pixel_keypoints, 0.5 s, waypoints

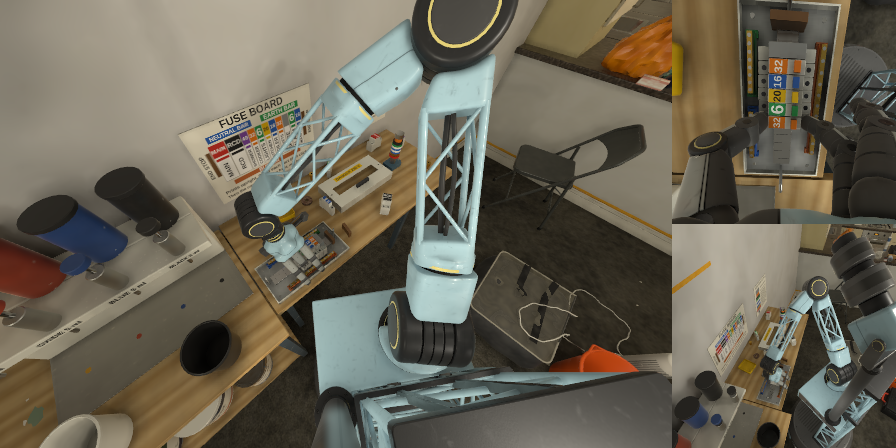R -133 98 747, 16 43 89, 65 63 -42, 42, tips 0 -33 175, 30 94 177, 0 32 179, -30 96 176. Camera 757, 0 -55 -83

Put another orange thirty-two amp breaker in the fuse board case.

R444515464451524476466550463t500488500i500518489m500512499r500516491
